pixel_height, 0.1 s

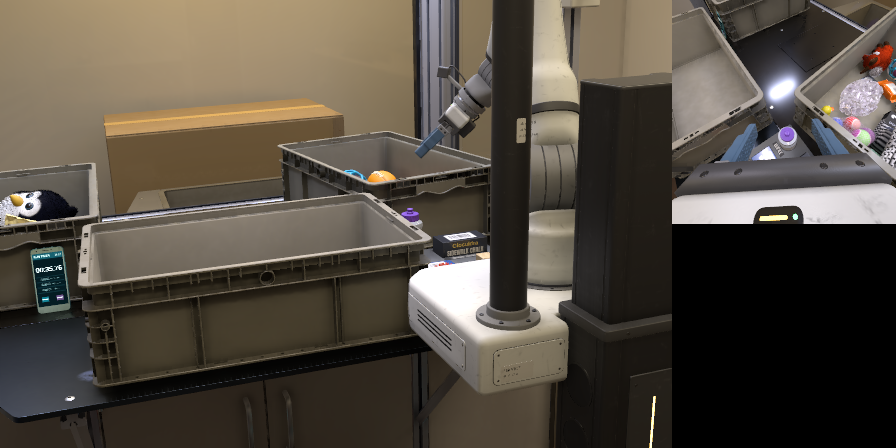R 180 341 1726, -69 70 18, 24 -1 97, 78. Base. Camera 626, -1 28 96, 100 5 0

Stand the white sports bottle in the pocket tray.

R423141296 B500500500
